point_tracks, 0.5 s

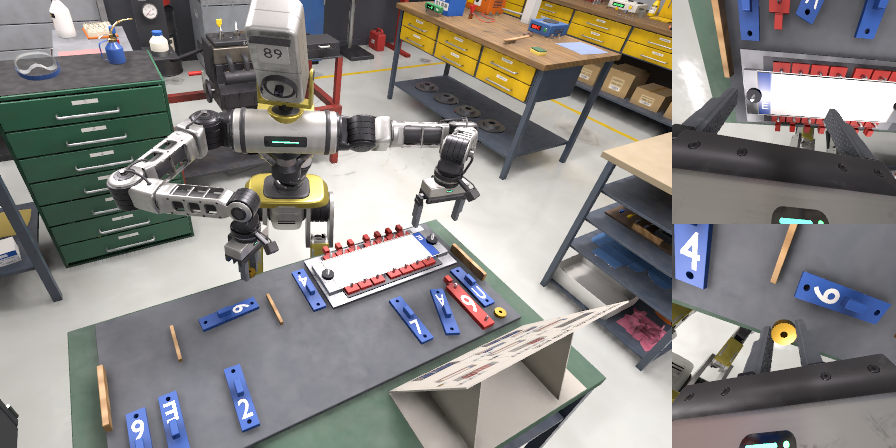R -218 120 1055, -7 77 63, -44 54 -72, 28. L 266 -14 1114, -7 77 63, -94 15 -29, 110. Base. Camera 860, 7 -77 -63
0: (245.5, 234.4, 0.979)
1: (254.1, 264.5, 1.072)
2: (242.9, 276.4, 1.038)
10: (445.2, 180.1, 1.038)
11: (412.8, 221.4, 1.095)
12: (455.4, 214.1, 1.133)
base: (0.000, 0.000, 0.000)

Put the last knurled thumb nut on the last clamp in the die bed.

0: (271.8, 224.3, 0.977)
1: (271.4, 258.5, 1.059)
2: (274.0, 263.7, 1.045)
10: (445.3, 180.2, 1.038)
11: (412.9, 221.4, 1.095)
12: (455.4, 214.2, 1.133)
